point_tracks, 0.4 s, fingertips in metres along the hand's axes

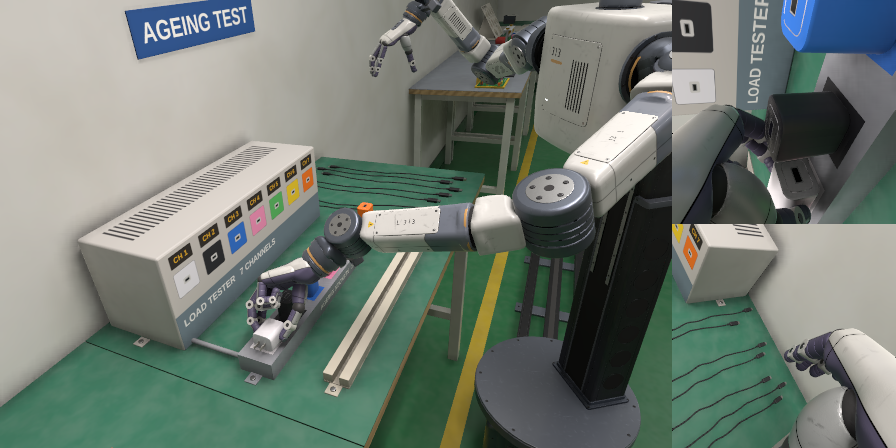R 171 -451 1330, 7 87 48, -99 14 -10, 96, tips 15 -12 123, 21 106 124, 4 106 125, -13 107 122, -28 104 102. L -115 187 809, -26 95 -17, 89 17 -42, 34, tips 15 -22 124, 23 -70 126, 6 -71 125, -10 -41 58, -21 -40 53. Base. Camera 608, -7 -87 -49
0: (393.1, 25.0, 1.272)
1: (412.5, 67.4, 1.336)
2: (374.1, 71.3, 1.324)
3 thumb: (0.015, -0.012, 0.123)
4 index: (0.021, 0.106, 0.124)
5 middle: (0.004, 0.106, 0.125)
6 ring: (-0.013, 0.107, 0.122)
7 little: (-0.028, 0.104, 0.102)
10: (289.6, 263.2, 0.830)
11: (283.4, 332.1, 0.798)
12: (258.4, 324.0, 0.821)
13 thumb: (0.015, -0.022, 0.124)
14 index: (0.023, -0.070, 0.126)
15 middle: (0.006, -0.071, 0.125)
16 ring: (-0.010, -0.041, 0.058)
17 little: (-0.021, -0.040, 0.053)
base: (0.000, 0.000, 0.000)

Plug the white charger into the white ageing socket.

0: (393.2, 25.0, 1.272)
1: (412.6, 67.3, 1.336)
2: (374.1, 71.3, 1.324)
10: (284.9, 241.6, 0.801)
11: (276.9, 311.4, 0.780)
12: (257.2, 305.5, 0.793)
13 thumb: (0.018, -0.052, 0.114)
14 index: (0.022, -0.053, 0.121)
15 middle: (0.005, -0.055, 0.120)
16 ring: (-0.010, -0.041, 0.057)
17 little: (-0.021, -0.041, 0.052)
